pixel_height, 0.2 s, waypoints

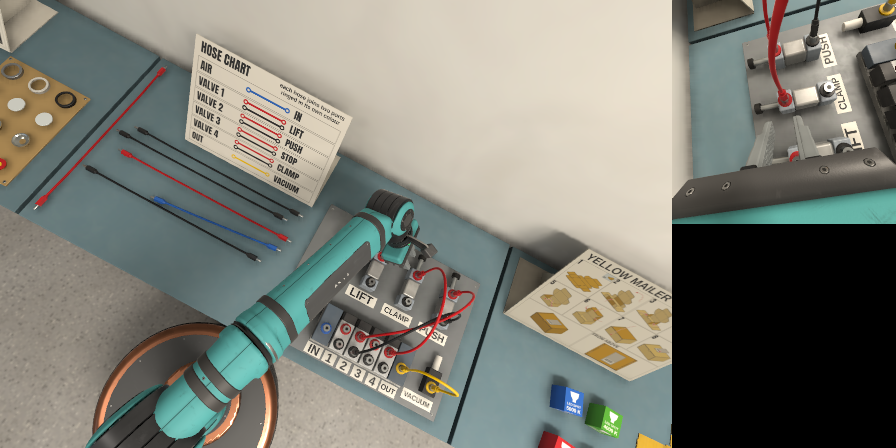R 332 845 190, 49 84 -25, -45 0 -89, 27. Base. Camera 961, 16 94 31, 99 -17 0

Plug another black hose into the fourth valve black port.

R384246126505509497500 B500500500
